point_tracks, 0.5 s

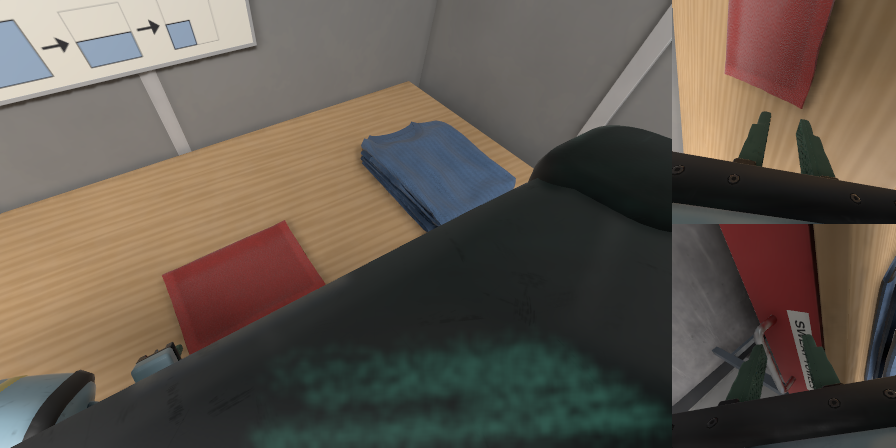R 318 194 706, -18 -20 96, -31 -92 -25, 40. L -257 229 523, -33 1 94, 37 92 12, 30. Base. Head -30 52. Camera 1433, 0 -62 -79
0: (516.4, 339.8, 0.591)
1: (479.8, 321.0, 0.714)
2: (474.5, 298.1, 0.699)
10: (167.1, 398.9, 0.410)
11: (185.9, 374.3, 0.526)
12: (172.9, 348.3, 0.520)
base: (0.000, 0.000, 0.000)
head: (-0.523, 0.908)

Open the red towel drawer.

0: (520.5, 345.0, 0.639)
1: (487.0, 325.7, 0.763)
2: (482.3, 304.4, 0.747)
10: (167.1, 398.8, 0.410)
11: (186.0, 374.3, 0.526)
12: (172.9, 348.3, 0.520)
